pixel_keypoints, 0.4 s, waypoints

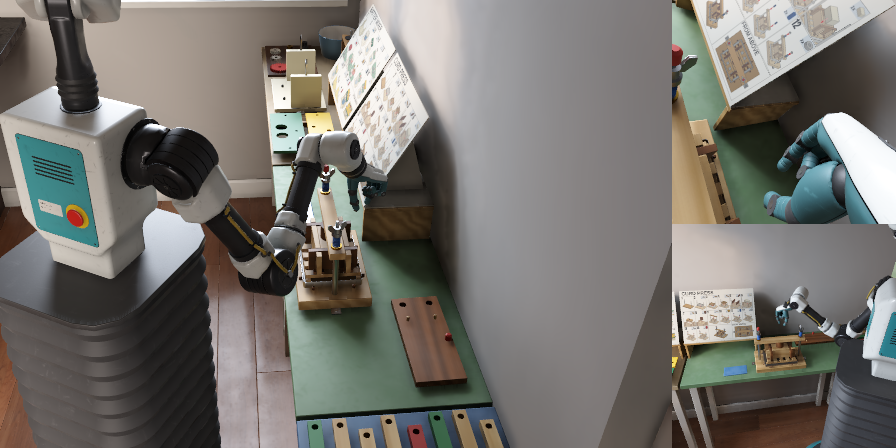R 63 -51 1775, -4 82 57, 67 -41 62, 13, tips 15 27 125, 15 66 125, 6 44 74, -10 40 66, -21 39 59. Base. Camera 1195, 3 -82 -57

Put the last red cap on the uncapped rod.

R566478471554545473568538471t500500500i500500500m500500500r500500500l500500500 B500500500
